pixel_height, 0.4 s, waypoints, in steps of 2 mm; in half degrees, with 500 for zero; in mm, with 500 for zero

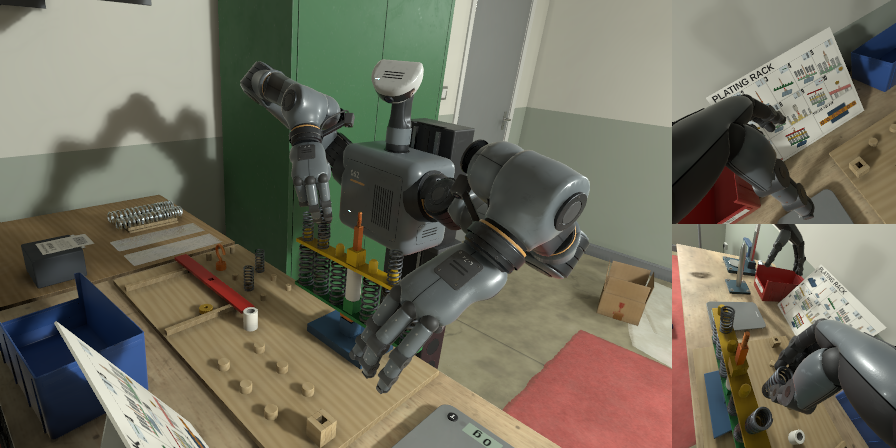R -4 300 797, 22 98 0, -3 1 -100, 18, tips 17 28 123, 25 63 124, 6 63 125, -14 42 56. L 99 313 425, -16 97 21, 80 0 60, 96, tips 17 13 122, 29 -106 123, 6 -107 125, -18 -107 121. Camera 1486, 2 38 93, 100 -6 0

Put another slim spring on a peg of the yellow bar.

R341212593500510500486t501516495i499493498m500491496r500499501 L403339587500500499500
